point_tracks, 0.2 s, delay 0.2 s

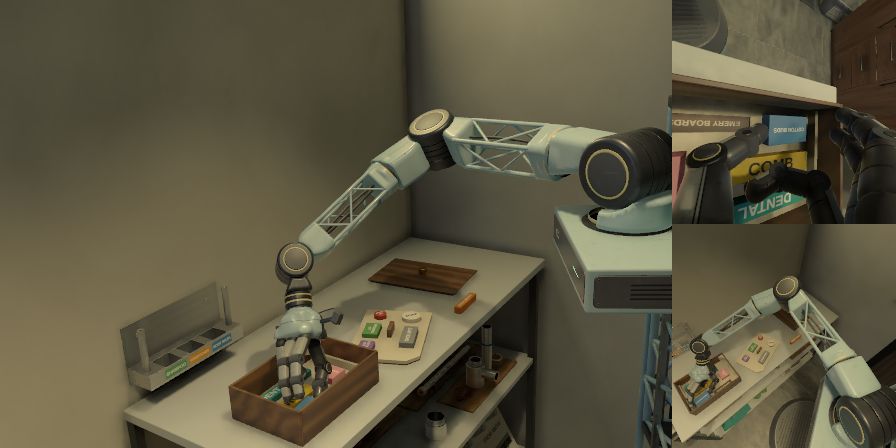R -56 349 1455, 13 94 -33, -55 -21 -81, 84, tips 0 -33 176, 30 76 178, 0 74 178, -30 -25 119. Camera 838, -6 -95 -31
0: (301.3, 333.5, 1.494)
1: (322.2, 390.6, 1.497)
2: (293.2, 390.0, 1.413)
3: (0.000, -0.033, 0.176)
4: (0.030, 0.076, 0.178)
5: (0.000, 0.074, 0.178)
6: (-0.030, -0.025, 0.119)

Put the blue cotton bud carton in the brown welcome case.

0: (300.5, 334.7, 1.493)
1: (319.6, 393.0, 1.491)
2: (291.0, 389.8, 1.407)
5: (0.000, 0.075, 0.178)
6: (-0.030, -0.025, 0.120)
